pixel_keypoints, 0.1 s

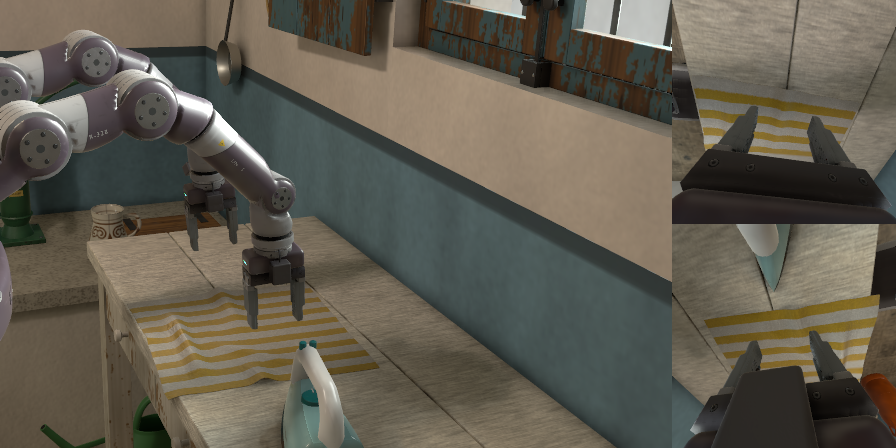R -104 156 1554, 1 93 37, -93 14 -35, 70. L -250 33 1859, 3 92 38, 93 -17 33, 70. Camera 795, 5 -94 -34

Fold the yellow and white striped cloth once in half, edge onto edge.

R436546502463634502414648502 L374446502399522502356533502
